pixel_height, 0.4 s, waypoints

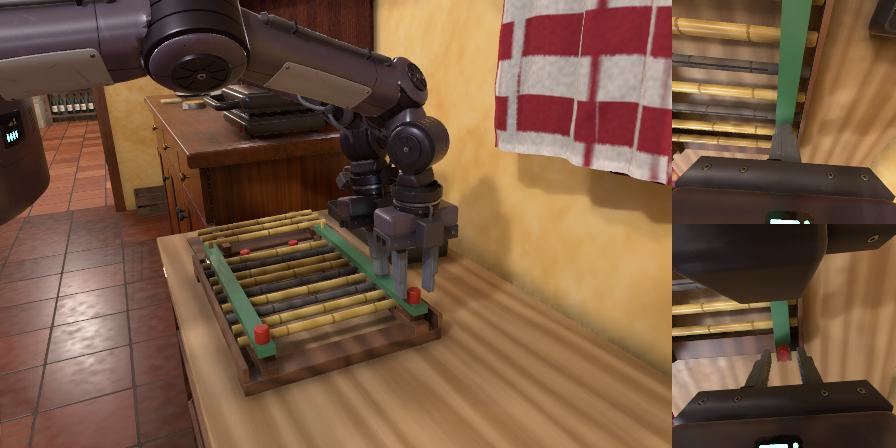R 104 344 660, 0 100 0, 91 0 41, 36. L 64 356 751, 10 97 -23, 92 0 40, 0. Base. Camera 430, -1 35 94, 100 3 0

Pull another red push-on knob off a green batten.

R413290078501501499464 L380270067501500500500 B499499500
